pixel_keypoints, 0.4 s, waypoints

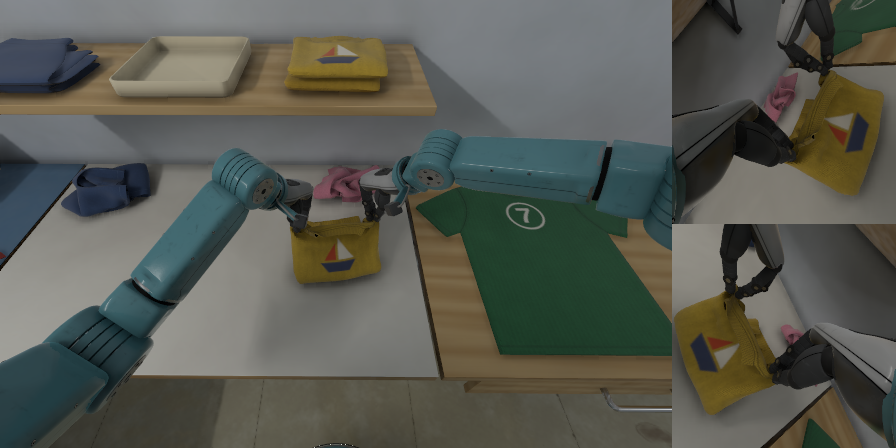R 80 -20 656, 1 66 75, -60 -59 54, 0, tips 13 39 125, 25 47 125, 5 54 126. L -73 0 641, -1 67 74, -40 68 -61, 0, tips 12 -38 125, 17 -53 126, 4 -54 125. Base. Head 0 50. Camera 604, 0 -65 -76

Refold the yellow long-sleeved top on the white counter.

R530415581535488553530481556t505524490i495489494m500491496 L463428586462501557465495553t505476491i503516493m501506498 B500500500 E500499
